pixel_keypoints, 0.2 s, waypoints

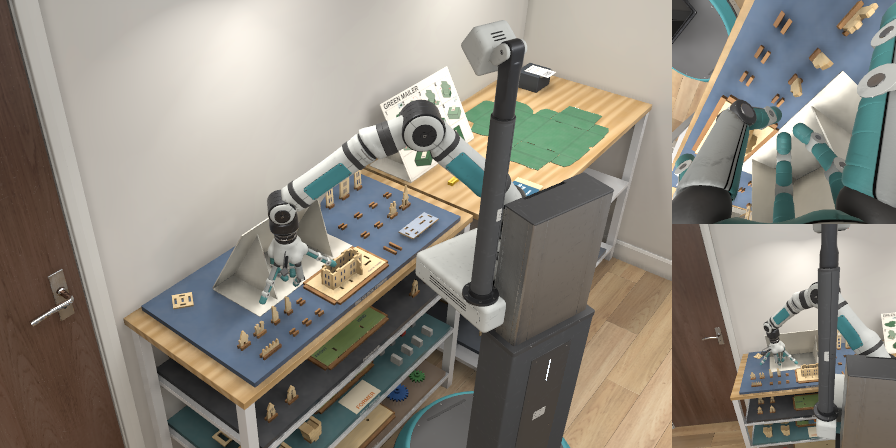R -120 148 2078, 7 76 65, -57 -51 65, 20, tips 0 -18 146, 113 -37 129, 11 15 147, -11 14 146, -113 -37 129. Base. Camera 1461, -1 -81 -58

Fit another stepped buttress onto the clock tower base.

R446542501456596500445583501i501500499m500500500r500500500l501501500
